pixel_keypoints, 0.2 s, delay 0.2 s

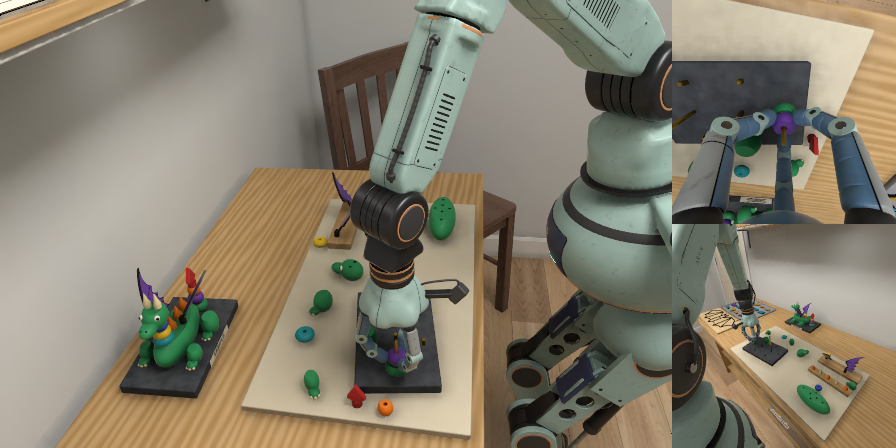R 90 194 834, 10 83 55, -55 51 -67, 22, tips 0 -18 147, 17 10 146, -16 10 146. Base. Camera 684, -8 -84 -54

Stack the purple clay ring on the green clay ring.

R556602502564682499553705504t500501500i499500500m501500500 B500500500
